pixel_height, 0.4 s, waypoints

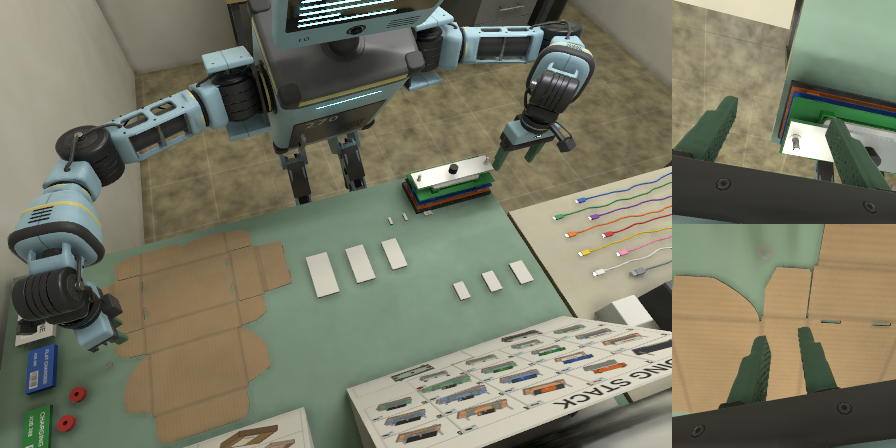R -436 765 222, 0 100 1, -56 -1 83, 26. L 436 729 633, 0 100 0, -96 0 -29, 80. Base. Camera 867, 0 85 52, 100 0 0

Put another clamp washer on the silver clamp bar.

R092356062499500501500 L513160138501500500500 B500500500
